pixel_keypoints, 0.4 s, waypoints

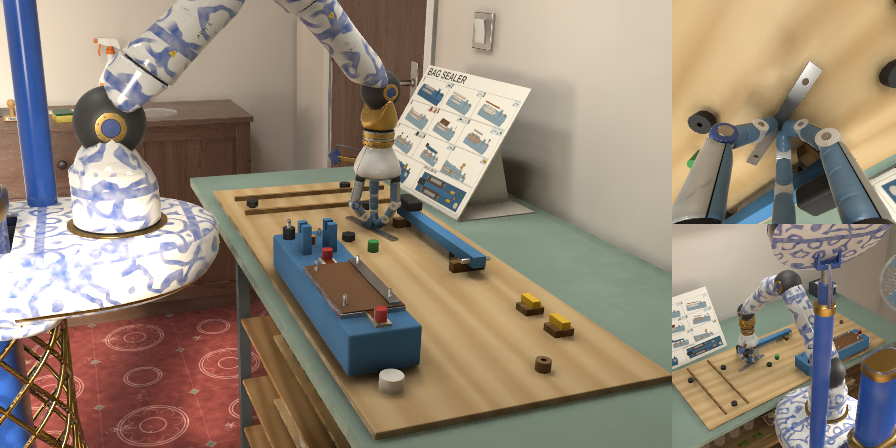R 75 -6 1405, -3 95 32, 84 -15 52, 4, tips 0 -17 145, 6 4 146, -6 3 146. Base. Camera 470, 2 -95 -32

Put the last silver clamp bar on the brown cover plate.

R540393494533484496541482493t500508497i486492491m514492491
